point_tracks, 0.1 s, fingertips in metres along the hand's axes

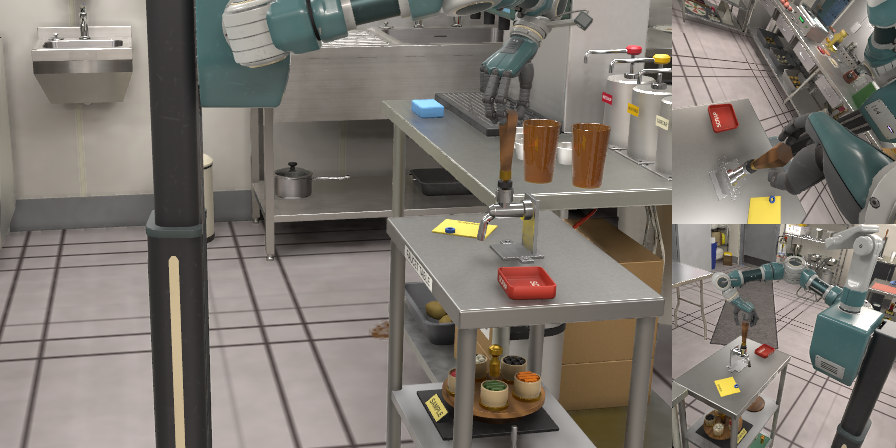R 313 -197 1953, -1 96 29, -71 19 -67, 47, tips 16 15 124, 24 78 125, 7 78 125, -10 40 66, -22 39 60. Base. Camera 652, 1 -96 -30
0: (512.4, 46.8, 1.919)
1: (519.7, 111.4, 1.976)
2: (497.1, 116.1, 1.931)
3 thumb: (0.016, 0.015, 0.124)
4 index: (0.024, 0.078, 0.125)
5 middle: (0.007, 0.078, 0.125)
6 ring: (-0.010, 0.040, 0.066)
7 little: (-0.022, 0.039, 0.060)
base: (0.000, 0.000, 0.000)

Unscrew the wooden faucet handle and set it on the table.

0: (512.3, 47.0, 1.918)
1: (525.4, 113.2, 1.962)
2: (490.9, 114.6, 1.944)
3 thumb: (0.016, 0.016, 0.124)
5 middle: (0.006, 0.078, 0.125)
6 ring: (-0.010, 0.041, 0.066)
7 little: (-0.021, 0.040, 0.059)
